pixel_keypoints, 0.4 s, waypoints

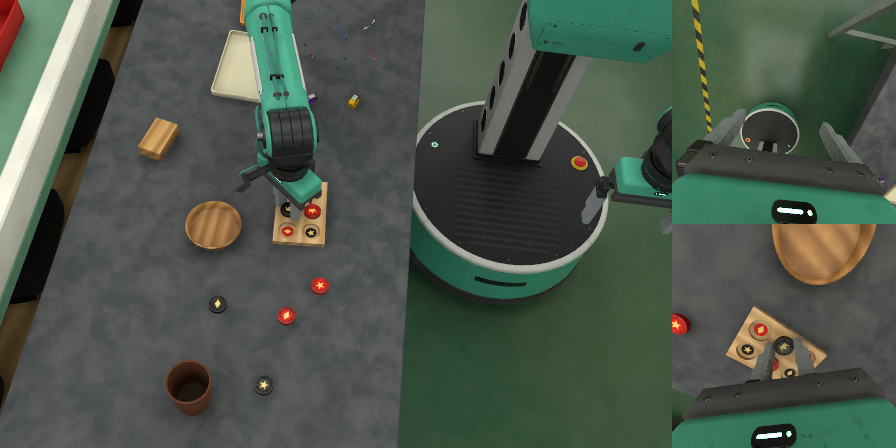R -83 -31 1300, -6 51 86, -68 -65 34, 29. L 437 -7 1108, -7 51 86, -99 -12 0, 110. Camera 1129, 7 -51 -86

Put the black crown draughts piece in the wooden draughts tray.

R453413501464489499440455503 L824424500746484500831500500
